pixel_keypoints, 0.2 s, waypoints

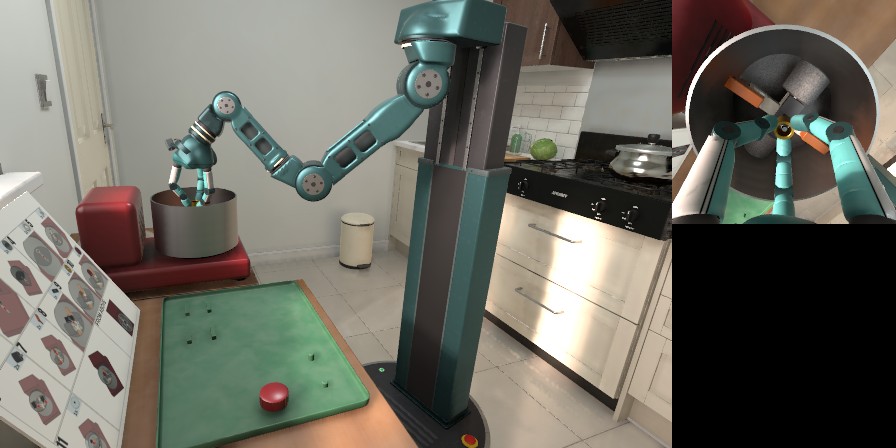R -348 -58 972, -15 90 40, 87 -8 49, 19, tips 0 -17 152, 16 9 152, -15 9 153. Base. Camera 445, 4 -95 -31

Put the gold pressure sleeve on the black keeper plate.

R360401504355471508364470500t500508496i491494496m510492494 B500500500
